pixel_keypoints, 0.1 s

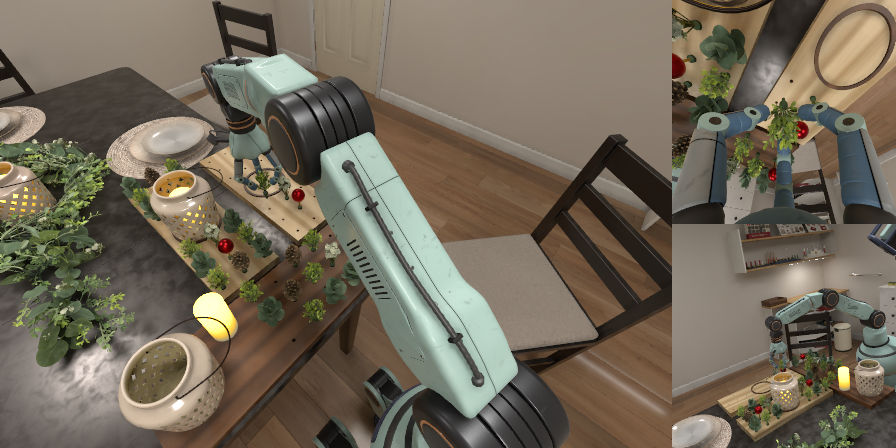R -190 -114 780, 8 66 75, 64 -61 46, 40, tips 0 -27 146, 23 14 146, -25 15 146. Base. Head -42 50. Camera 676, 0 -64 -76

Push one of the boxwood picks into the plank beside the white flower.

R413379538419443540434430528t500512495i484491492m516491493 B500500500
